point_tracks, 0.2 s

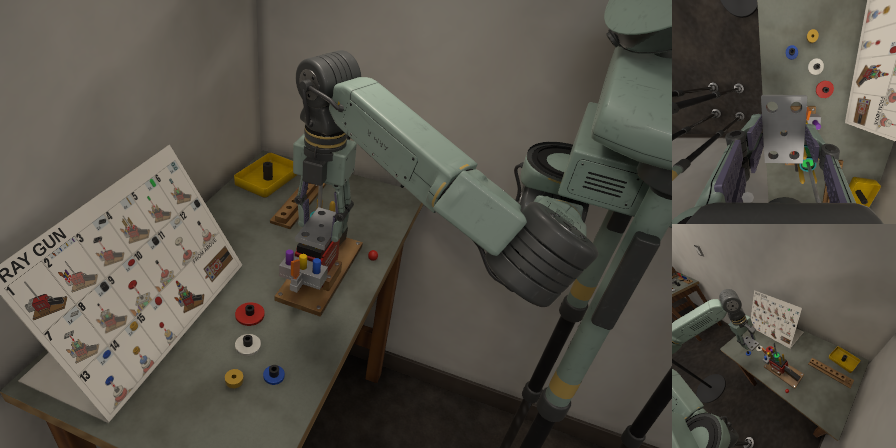R -24 -5 888, -5 80 60, -92 -27 27, 51. Base. Camera 1571, 6 -79 -61
0: (323.7, 157.1, 0.816)
1: (340.5, 225.8, 0.879)
2: (301.2, 214.2, 0.898)
base: (0.000, 0.000, 0.000)

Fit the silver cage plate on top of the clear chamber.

0: (324.1, 124.8, 0.823)
1: (339.1, 194.7, 0.886)
2: (303.5, 184.8, 0.904)
